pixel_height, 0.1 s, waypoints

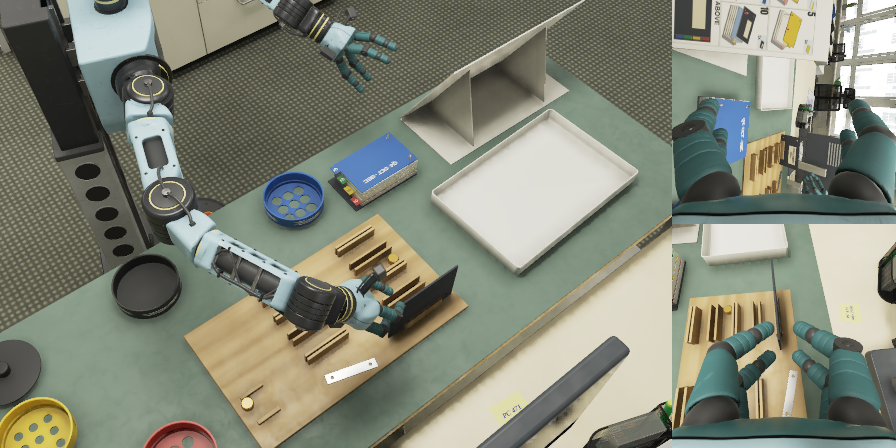R 90 1120 615, 60 71 37, 53 0 -85, 19, tips 19 -18 131, 19 17 131, -19 17 131, -19 -17 131. L 88 1051 1164, 82 45 -35, 34 -88 -34, 112, tips 19 73 126, 19 -74 127, -19 -74 127, -19 74 126. Base. Camera 1297, 0 81 58, 100 0 0

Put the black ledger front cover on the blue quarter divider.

R386304178500500500499t500502499i500499499m500499500r500501500 L376068246500500500500i500500499 B493490550
